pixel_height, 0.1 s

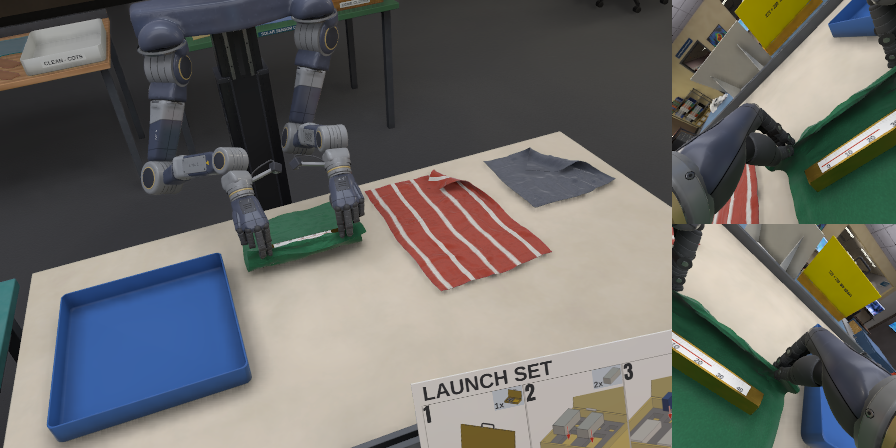R -257 857 1040, 6 97 -21, 37 -22 -90, 0, tips 14 40 126, 24 49 125, 5 51 126, -10 43 56, -22 42 51. L -62 857 1094, 6 97 -22, -16 22 96, 0, tips 15 -39 125, 24 -50 125, 5 -49 126, -10 -42 56, -22 -42 51. Base. Camera 916, -6 60 79, 100 10 0

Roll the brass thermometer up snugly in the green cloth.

R261241073484500496500t502522493i497491497m501491496r500500500l500500500 L342221073485500496500t501481494i498506497m500509496r499498499l500500500 B500500500
